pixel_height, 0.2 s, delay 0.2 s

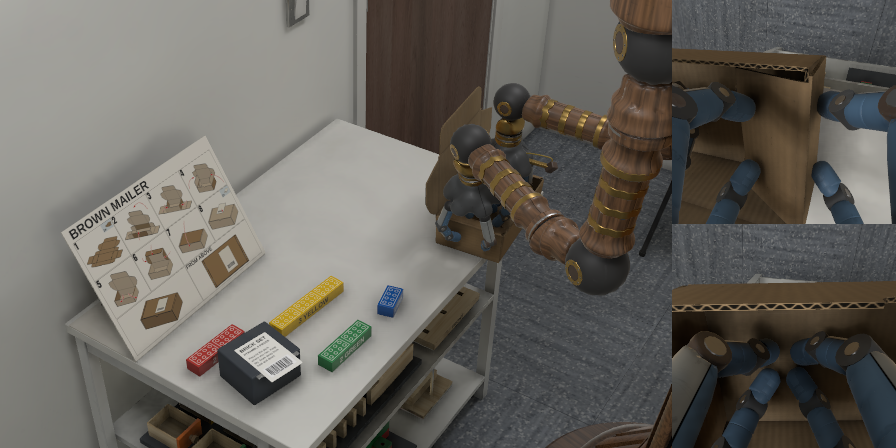R 378 1424 1957, 0 100 0, -97 0 -25, 18, tips 0 -19 179, 20 2 179, -1 18 179, -20 1 179. L 302 1385 1817, 14 96 26, 28 21 -94, 76, tips 0 50 178, 46 0 177, 1 -45 177, -49 1 177. Base. Camera 1445, -1 60 80, 100 1 0

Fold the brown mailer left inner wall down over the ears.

R501209006500500500503t500499501i504497502m498503501r500499500 L473233041476500513492t500495499i495500500m499504500r504499500 B500500500
